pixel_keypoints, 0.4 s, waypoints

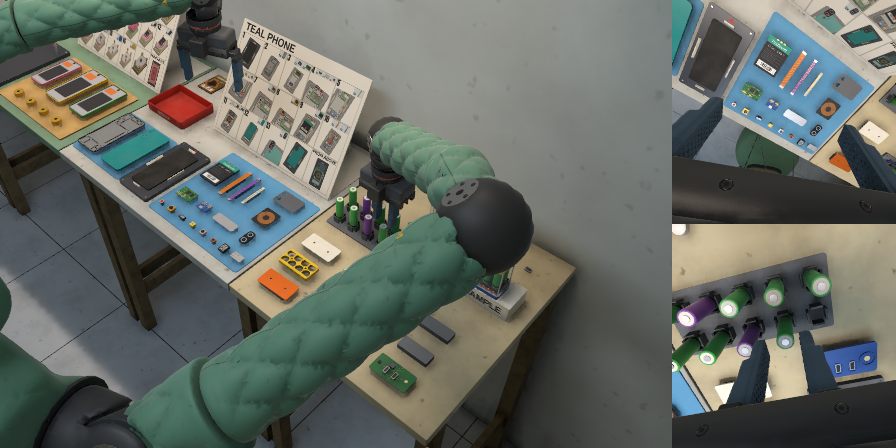R 104 -14 1411, 0 71 71, 74 48 -48, 30. L -262 -309 1416, 0 71 71, 93 26 -26, 110. Camera 1882, 0 -70 -71

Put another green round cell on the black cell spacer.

R550434508 L370207500404293500351274500
